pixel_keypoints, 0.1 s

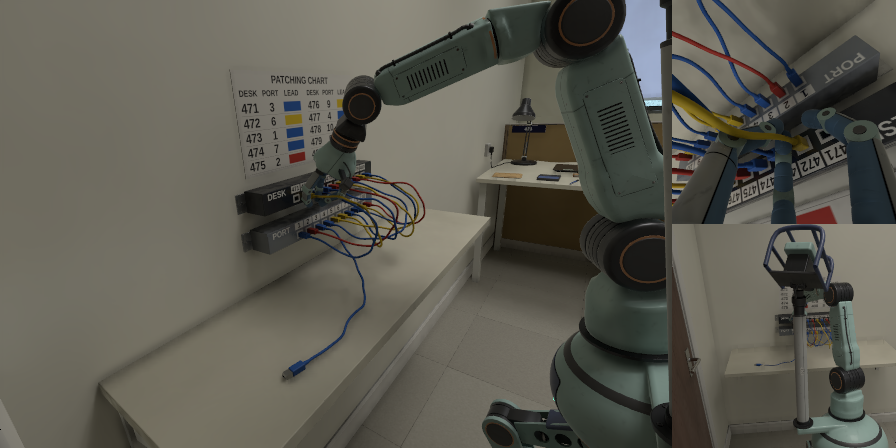R -40 -59 800, -36 70 61, -89 -45 -1, 15, tips 0 -9 147, 26 14 146, -7 3 146. Base. Camera 413, -6 -94 -33

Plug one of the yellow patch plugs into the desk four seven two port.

R502398501492467501474453501t500501499i501501500m492522504 B500500500
